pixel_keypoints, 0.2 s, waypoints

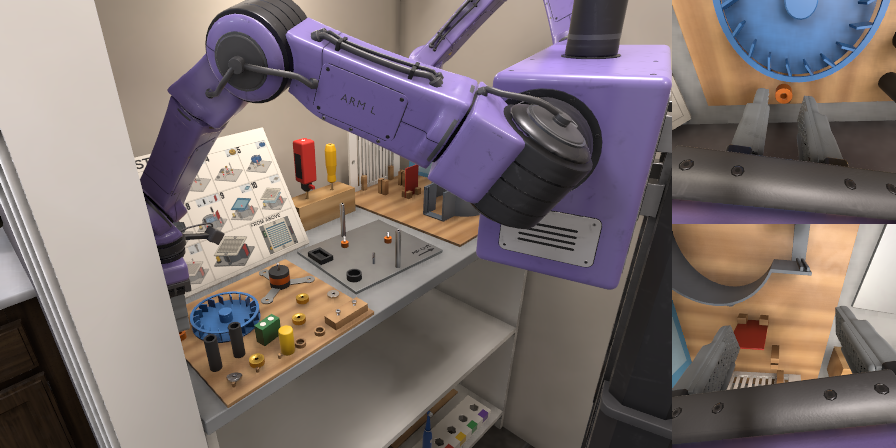R 224 -192 1170, 4 90 44, -55 39 -74, 94. L -273 162 775, 2 91 41, 49 35 -80, 30. Base. Camera 522, -5 -90 -44

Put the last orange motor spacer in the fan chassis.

R586319500593380500575398500 L334566514348667514342644513 B500500501
